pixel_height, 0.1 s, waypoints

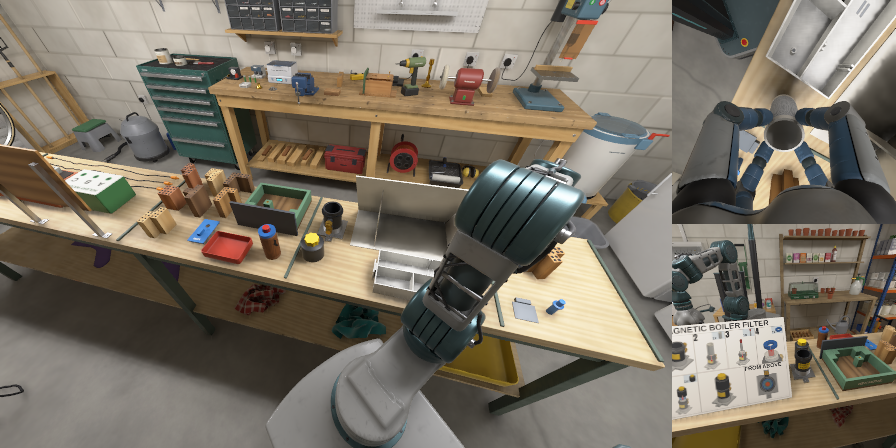R 405 563 400, 0 100 0, 45 0 90, 47, tips 0 -33 157, 34 0 157, 0 33 157, -33 0 157. Base. Camera 687, 0 71 71, 100 0 0

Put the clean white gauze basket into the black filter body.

R489261144500499500485t500509497i486500495m500486495r514500495 B500500500
